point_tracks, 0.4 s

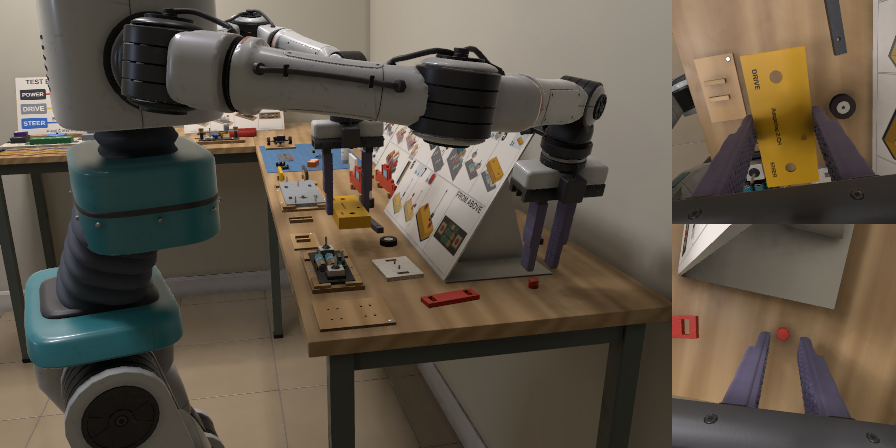R 322 57 964, -3 88 48, 97 -8 21, 30. L 22 -33 1178, 1 95 31, 99 -6 16, 58. Base. Camera 401, -2 -95 -30
0: (554.6, 190.8, 0.906)
1: (524.6, 260.8, 0.959)
2: (553.5, 257.7, 0.970)
10: (346.2, 144.0, 1.141)
11: (366.3, 204.6, 1.184)
12: (326.4, 206.9, 1.172)
base: (0.000, 0.000, 0.000)

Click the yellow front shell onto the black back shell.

0: (554.6, 190.6, 0.906)
1: (524.5, 260.6, 0.959)
2: (553.4, 257.6, 0.969)
10: (353.1, 151.1, 1.054)
11: (373.1, 216.3, 1.096)
12: (333.4, 218.8, 1.085)
